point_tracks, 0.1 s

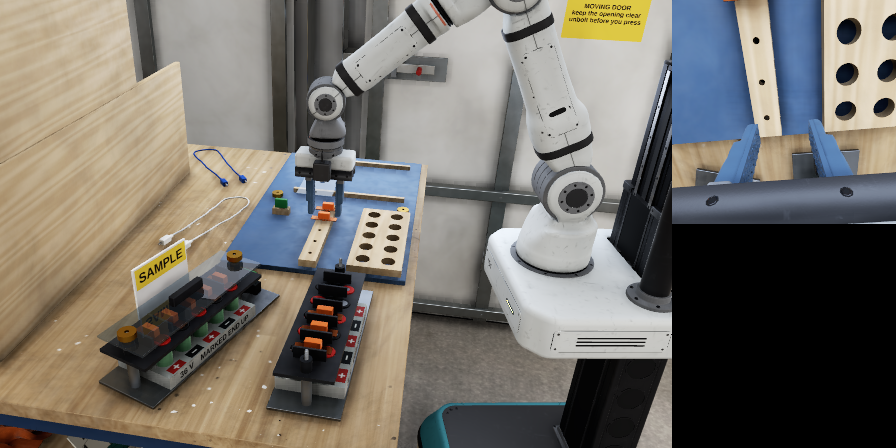R -22 -32 1221, -2 88 47, 98 10 -15, 44. Camera 667, 2 -88 -47
0: (324.7, 150.9, 1.165)
1: (308.3, 205.7, 1.226)
2: (339.6, 208.7, 1.217)

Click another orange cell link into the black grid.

0: (324.4, 144.1, 1.213)
1: (308.7, 196.9, 1.274)
2: (338.7, 199.9, 1.265)
